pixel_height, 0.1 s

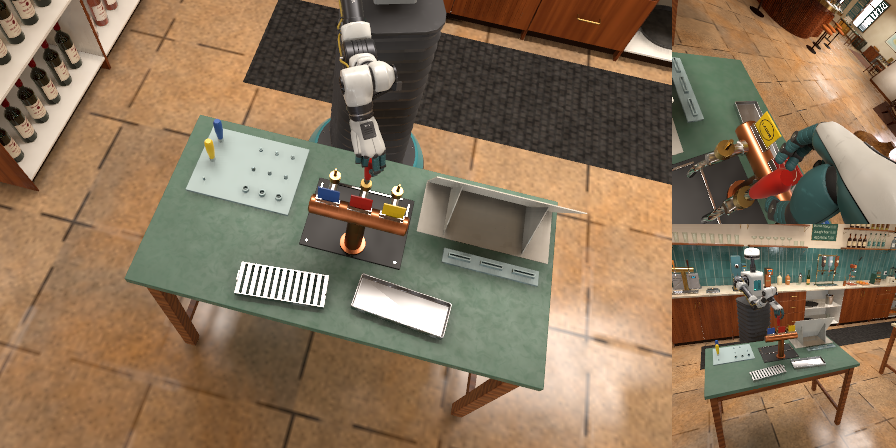R 164 1213 802, 3 100 -3, 35 -4 -94, 38, tips 14 21 124, 24 73 125, 6 73 125, -10 41 62, -21 39 56. Base. Camera 1552, 5 89 45, 100 -6 0

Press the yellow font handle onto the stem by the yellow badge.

R370159347500500500499t500500500i500500499m500500500r500500502l500499502 B500500500
